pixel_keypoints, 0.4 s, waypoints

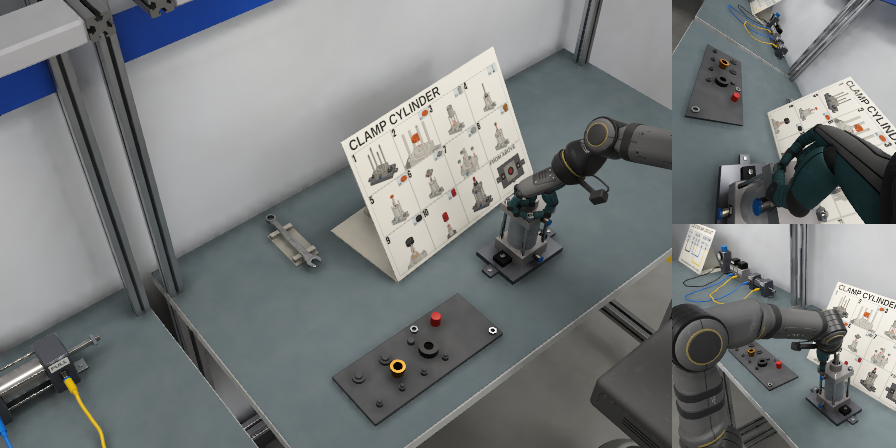R 352 -12 1488, 3 69 72, -99 -8 12, 3, tips 15 27 90, 15 48 92, 6 37 54. Base. Camera 1220, -3 -69 -72

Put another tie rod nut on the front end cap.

R700417500697490500682488500t495497500i504504500m500500503 B500501500
